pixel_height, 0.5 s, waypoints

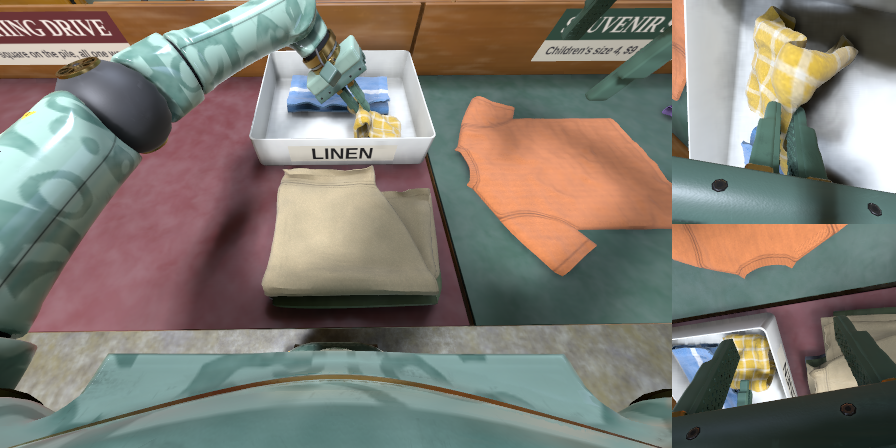R 281 131 278, 0 98 19, 0 19 -98, 80. L 58 322 464, 62 79 0, -79 62 1, 8. Base. Head 0 62. Camera 405, 0 88 47, 100 0 0

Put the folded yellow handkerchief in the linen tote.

R592055275500500500501 L343121047500500500498 B500500500
